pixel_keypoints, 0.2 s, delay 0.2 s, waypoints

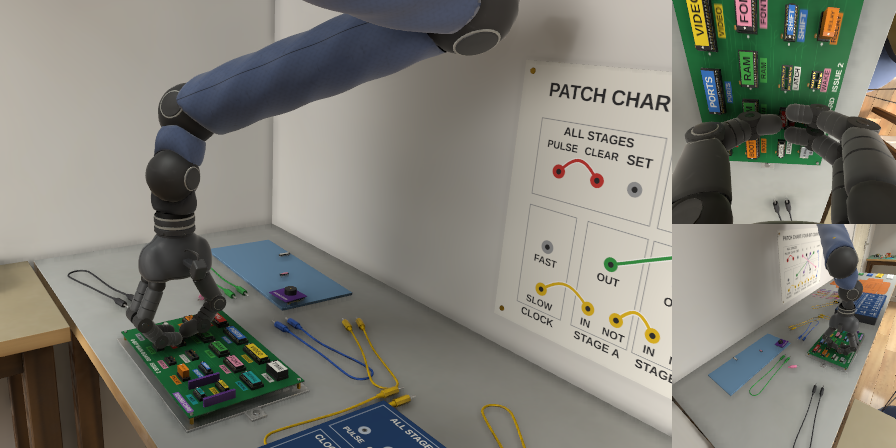R -248 181 1006, -4 95 29, -81 14 -56, 2, tips 0 -14 156, 15 11 159, -15 11 159. Camera 507, 4 -95 -30

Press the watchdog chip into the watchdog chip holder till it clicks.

R341562500352666502334672498t500497501i500505500m500504500
